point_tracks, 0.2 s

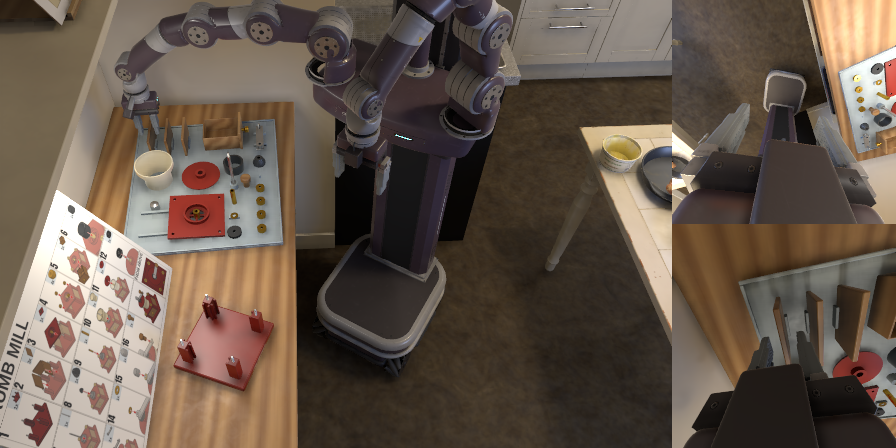R -560 -285 1772, 0 63 78, 99 -8 7, 36. L 53 -100 1302, 0 62 78, -86 -40 31, 94. Base. Camera 1292, 0 -62 -78
0: (137.7, 96.2, 1.678)
1: (138.4, 128.6, 1.770)
2: (157.4, 127.3, 1.774)
10: (361.2, 137.2, 1.208)
11: (336.8, 167.8, 1.319)
12: (382.2, 187.2, 1.284)
base: (0.000, 0.000, 0.000)

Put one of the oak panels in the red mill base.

0: (139.1, 100.2, 1.690)
1: (139.6, 132.2, 1.782)
2: (158.5, 130.9, 1.786)
10: (361.3, 137.3, 1.208)
11: (336.9, 167.9, 1.319)
12: (382.2, 187.3, 1.284)
base: (0.000, 0.000, 0.001)
